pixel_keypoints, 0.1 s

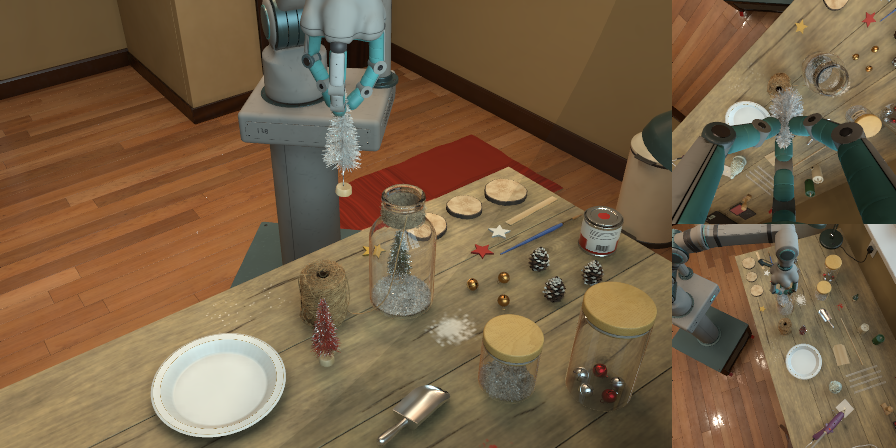R 7 -184 1054, -2 78 62, 79 40 -47, 11, tips 0 -15 178, 14 8 179, -13 7 179. Camera 889, -4 -80 -59

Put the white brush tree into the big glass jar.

R541185496532297496541305499t500505498i494496496m507496496
